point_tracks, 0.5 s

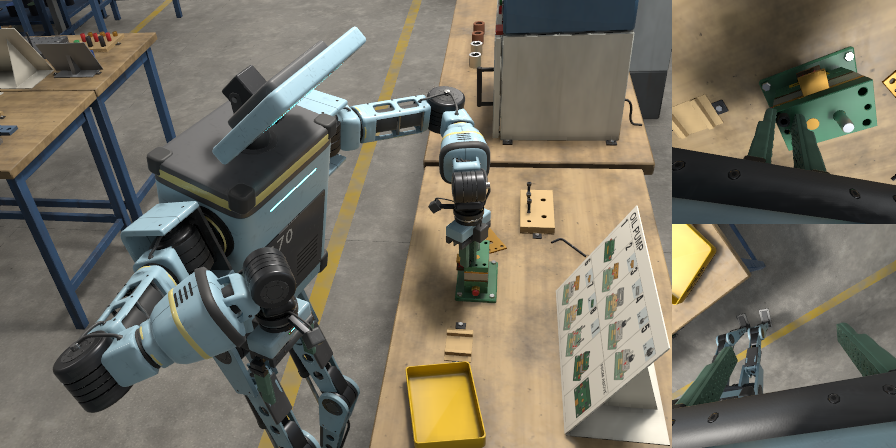R -78 247 1168, 11 80 59, -52 55 -65, 110. L 317 83 1666, 11 80 59, 71 -48 52, 19. Base. Camera 1196, -11 -80 -59
0: (277.3, 318.5, 1.097)
1: (309.8, 344.0, 1.210)
2: (266.0, 397.5, 1.125)
10: (467.5, 217.6, 1.595)
11: (472.3, 253.8, 1.676)
12: (462.5, 261.9, 1.656)
base: (0.000, 0.000, 0.000)

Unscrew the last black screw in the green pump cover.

0: (277.4, 318.3, 1.097)
1: (309.9, 343.8, 1.210)
2: (266.1, 397.3, 1.126)
10: (467.5, 217.5, 1.596)
11: (469.5, 255.5, 1.672)
12: (465.3, 260.1, 1.661)
